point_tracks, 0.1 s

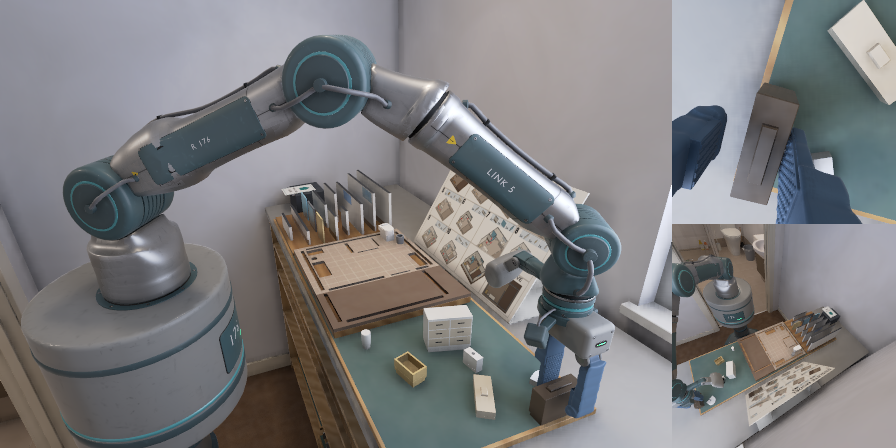R 330 245 627, 7 91 41, -32 -37 87, 42. Base. Camera 562, -7 -91 -41
0: (562.0, 319.1, 0.577)
1: (565.9, 397.5, 0.600)
2: (534.4, 368.9, 0.653)
base: (0.000, 0.000, 0.000)

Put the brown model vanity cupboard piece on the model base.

0: (561.7, 323.4, 0.579)
1: (565.8, 401.4, 0.601)
2: (534.4, 372.6, 0.655)
